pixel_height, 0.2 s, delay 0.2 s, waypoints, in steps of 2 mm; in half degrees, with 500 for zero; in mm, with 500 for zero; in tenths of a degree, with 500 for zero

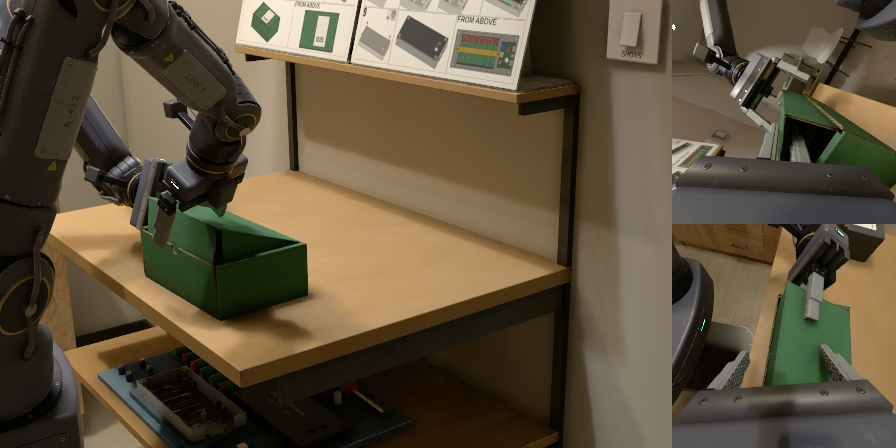R -216 394 1281, -33 82 47, 65 -16 74, 100. L -236 397 1352, 58 0 -81, -28 94 -19, 15. Base. Camera 1287, -1 30 95, 100 3 0

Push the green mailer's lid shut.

R190221446500499500499 L181207445500499500502 B500500500
